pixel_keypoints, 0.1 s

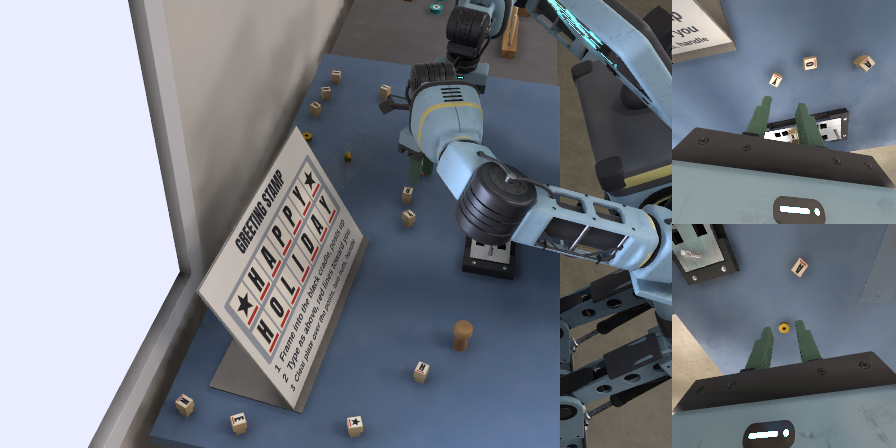R 258 -241 1561, -2 73 68, -97 -17 16, 32. L 168 -101 1408, -2 72 69, 65 -52 56, 35. Base. Camera 1033, 2 -72 -69

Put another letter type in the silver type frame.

R621256509625330509601325508 L582339534579400534571423530
